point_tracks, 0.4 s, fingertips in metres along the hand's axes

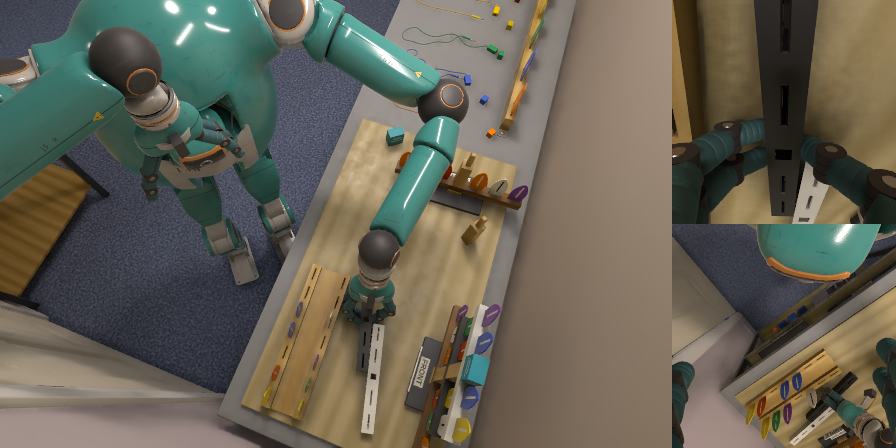R -225 -87 688, 1 37 93, 82 -53 21, 126, tips 0 -75 146, 12 74 147, -12 74 147. L 67 201 947, -4 66 75, 99 13 -6, 19, tips 0 18 145, 12 -18 146, -12 -17 146. Base. Camera 985, -1 -37 -93
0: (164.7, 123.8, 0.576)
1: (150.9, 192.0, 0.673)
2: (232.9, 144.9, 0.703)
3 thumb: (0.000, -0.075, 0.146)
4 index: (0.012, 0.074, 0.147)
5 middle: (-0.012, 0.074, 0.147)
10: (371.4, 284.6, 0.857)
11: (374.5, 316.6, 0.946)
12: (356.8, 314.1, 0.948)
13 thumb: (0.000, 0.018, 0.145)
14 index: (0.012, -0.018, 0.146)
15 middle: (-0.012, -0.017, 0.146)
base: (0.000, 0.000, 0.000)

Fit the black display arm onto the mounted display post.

0: (164.7, 123.7, 0.576)
1: (150.9, 191.9, 0.673)
2: (232.8, 144.9, 0.703)
10: (374.3, 279.7, 0.843)
11: (373.0, 312.6, 0.931)
12: (362.3, 310.8, 0.932)
13 thumb: (0.000, -0.012, 0.128)
14 index: (0.012, 0.005, 0.136)
15 middle: (-0.012, 0.007, 0.135)
